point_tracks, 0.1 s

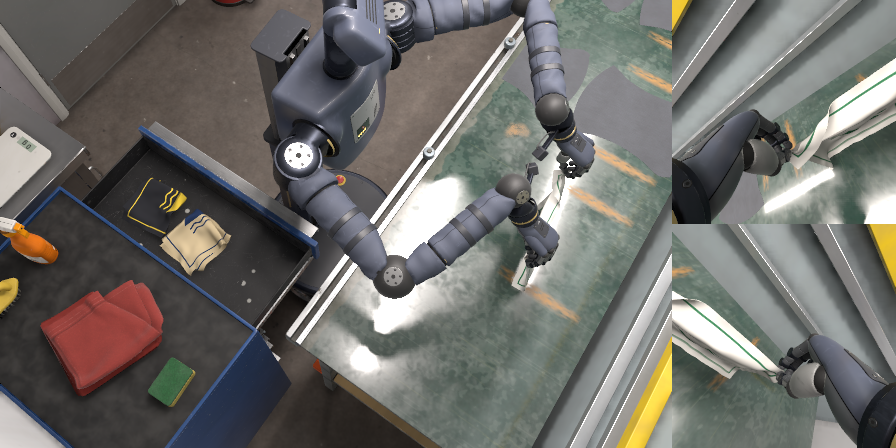R 462 65 1400, -6 52 85, 88 43 -20, 0, tips 16 47 122, 22 57 126, 5 54 124, -13 51 121, -28 53 109. L 586 -135 1502, 4 34 94, -88 -44 20, 0, tips 15 -46 121, 21 -58 125, 4 -54 123, -12 -52 122, -27 -54 109. Base. Camera 1581, -2 -38 -92
0: (548.4, 224.2, 1.298)
1: (525.8, 248.6, 1.402)
2: (533.7, 252.3, 1.398)
3: (0.016, 0.047, 0.122)
4: (0.022, 0.057, 0.126)
5: (0.005, 0.054, 0.124)
6: (-0.013, 0.051, 0.121)
7: (-0.028, 0.053, 0.109)
10: (581.5, 148.1, 1.389)
11: (561.3, 168.2, 1.504)
12: (568.9, 171.5, 1.500)
13: (0.015, -0.046, 0.121)
14: (0.021, -0.058, 0.125)
15: (0.004, -0.054, 0.123)
16: (-0.012, -0.052, 0.122)
17: (-0.027, -0.054, 0.109)
base: (0.000, 0.000, 0.000)

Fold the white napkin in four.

0: (536.9, 221.2, 1.312)
1: (515.2, 245.6, 1.416)
2: (523.1, 249.3, 1.412)
3: (0.017, 0.059, 0.116)
4: (0.020, 0.044, 0.121)
5: (0.005, 0.051, 0.123)
10: (570.1, 145.7, 1.403)
11: (551.0, 165.8, 1.518)
12: (558.4, 169.1, 1.514)
13: (0.017, -0.062, 0.114)
14: (0.020, -0.044, 0.120)
15: (0.004, -0.051, 0.122)
